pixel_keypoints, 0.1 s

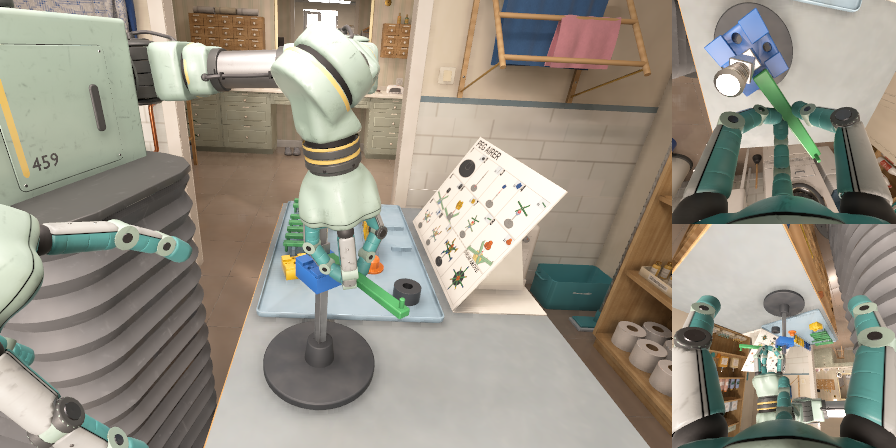R -167 87 273, 26 54 80, -51 -63 59, 142, tips 0 -82 147, 71 41 146, -71 41 146. L 17 65 476, 13 85 52, 80 -40 45, 9, tips 0 18 145, 6 -8 141, -5 -8 141. Base. Camera 471, 5 -90 -43

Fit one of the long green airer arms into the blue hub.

R109572501t500499500i500499500m500500500 L500452503518571499506582507t500477487i483514485m517514485 B500500500
